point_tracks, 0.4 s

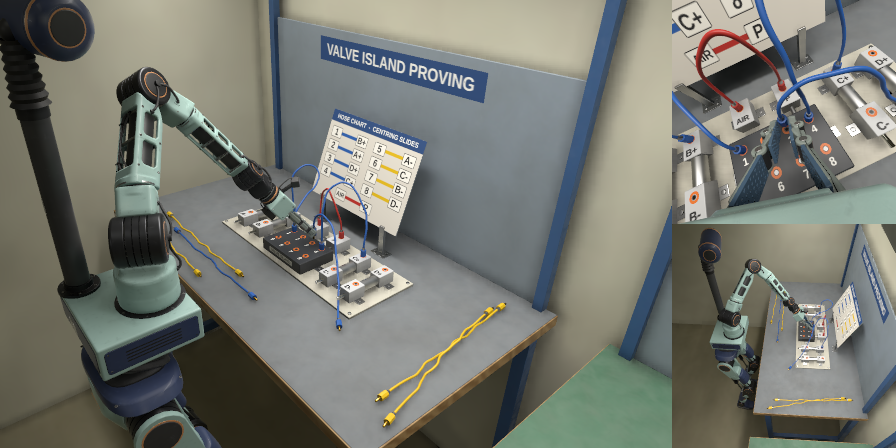R -86 16 1628, 56 54 63, 47 43 -77, 16. Base. Camera 899, 2 -88 -48
0: (283.0, 206.7, 1.552)
1: (304.6, 225.8, 1.642)
2: (309.5, 230.9, 1.614)
base: (0.000, 0.000, 0.000)

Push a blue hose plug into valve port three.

0: (281.2, 210.9, 1.553)
1: (304.5, 229.7, 1.638)
2: (307.3, 232.7, 1.623)
